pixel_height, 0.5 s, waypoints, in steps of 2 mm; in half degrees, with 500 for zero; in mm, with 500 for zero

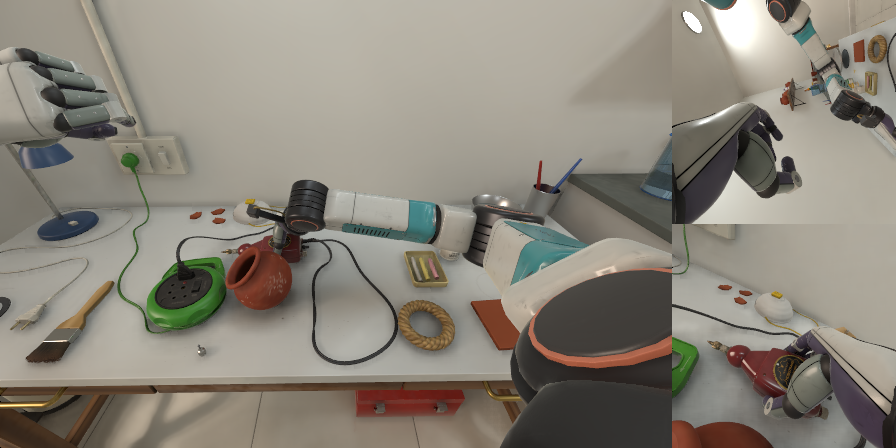R -144 413 488, -37 93 -4, -10 1 99, 67, tips 16 11 123, 21 94 122, 4 92 123, -12 102 121, -28 99 100. L -256 87 337, 41 29 87, -89 33 31, 12, tips 17 -26 104, 18 -69 105, 6 -36 87, -9 -32 78, -19 -32 70. Camera 1201, 0 58 82, 100 0 0

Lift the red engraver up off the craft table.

R273233415501499500485t503547482i500477502m501478498r500497501l500501500 L149132550502507510501t500500500i500500500m500500500r500500499l500500500
